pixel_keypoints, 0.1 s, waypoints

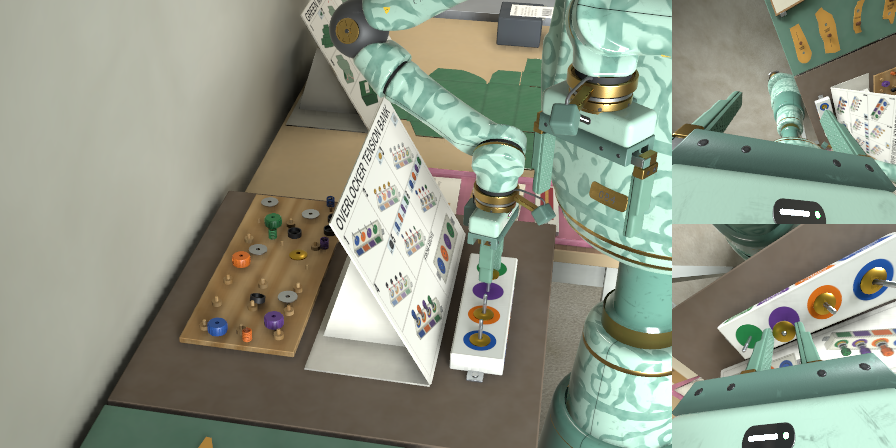R 245 70 1784, 1 85 53, -43 48 -77, 31. L 267 -24 1194, 1 85 53, -66 -39 64, 110. Base. Camera 1080, -1 -85 -53

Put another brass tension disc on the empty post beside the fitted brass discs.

R657476503656562501647583505 L761313500 B500500501
